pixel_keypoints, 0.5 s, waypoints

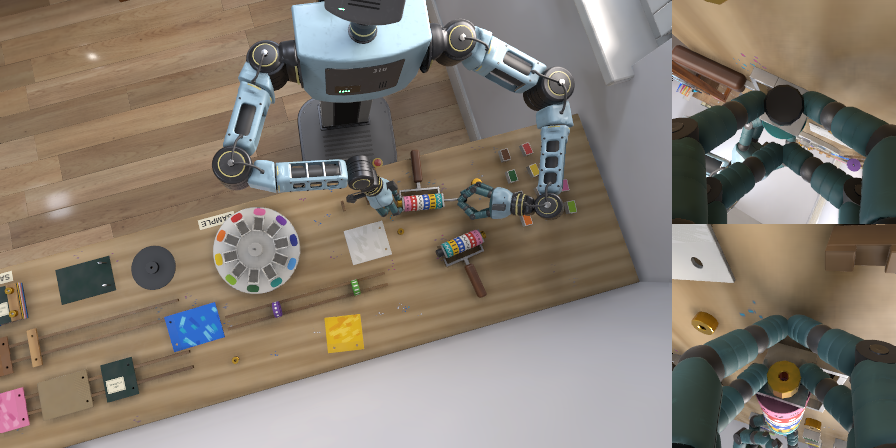R 165 -54 1154, 48 33 81, -9 -90 42, 0, tips 19 -4 130, 19 9 130, -19 17 131, -19 -18 131. L 368 -68 1135, -83 -11 55, 8 95 31, 18, tips 19 17 130, 19 -17 131, -19 -6 127, -19 5 127. Base. Camera 1164, 0 -12 -99

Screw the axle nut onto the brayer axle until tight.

R538447500555478498554465502t500501500i500497499m500495498r500505499 L665474503621471499621459501t500486495i500522491m500509495r500490495 B500500500
